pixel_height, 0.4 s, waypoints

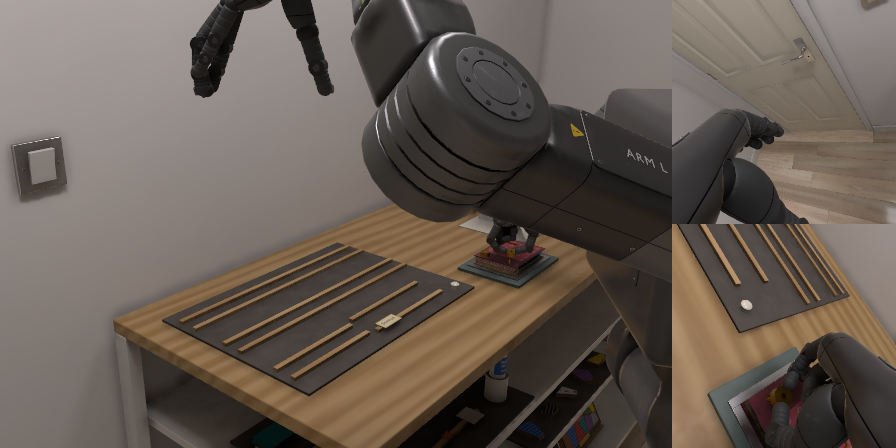R 381 593 1403, 2 100 -3, -99 2 16, 7, tips 18 31 106, 18 61 108, 7 45 63, -10 43 56, -22 42 51. L -70 115 715, 0 100 0, 100 0 -9, 96, tips 15 12 123, 21 -106 124, 4 -106 125, -13 -107 122, -28 -104 102. Base. Camera 646, 0 35 94, 100 0 0

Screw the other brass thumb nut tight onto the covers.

R510256048500500501493t500503498i501495498m500500500r500500500l500500500 L266082531 B500500500
